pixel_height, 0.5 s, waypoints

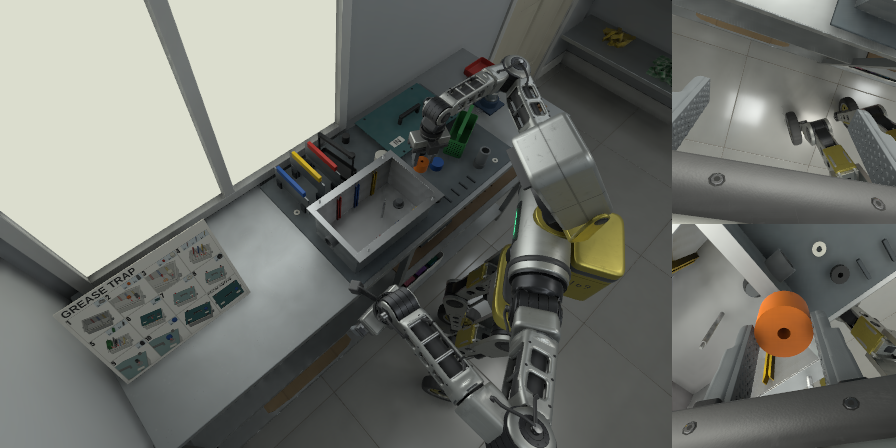R 285 988 824, 0 100 0, 97 -1 25, 42. L 100 957 318, -17 95 26, 70 -7 71, 110. Base. Camera 1219, 1 86 51, 100 -1 0

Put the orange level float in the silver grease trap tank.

R389176247499507501494 L371311262500500500500 B500500500
